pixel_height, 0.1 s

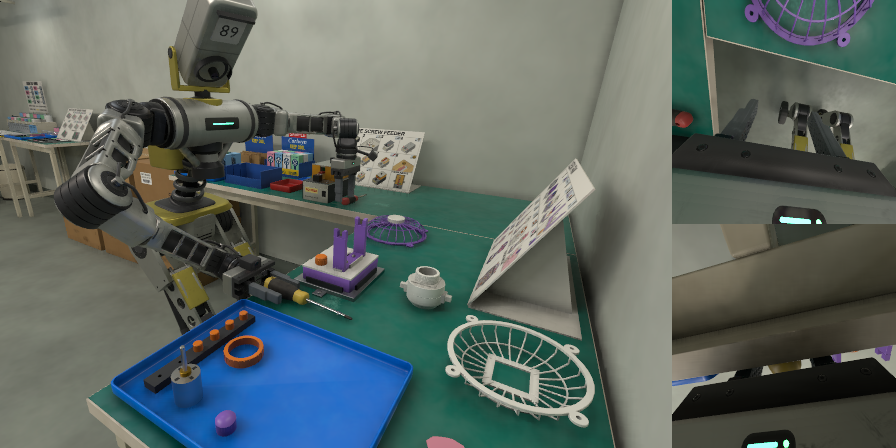R -92 362 619, 86 5 -51, 51 1 86, 50. L 38 277 1088, 0 100 0, -51 0 -86, 70. Base. Camera 375, 1 33 94, 100 -3 0

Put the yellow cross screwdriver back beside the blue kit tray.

R286291013 L344194098 B497500500
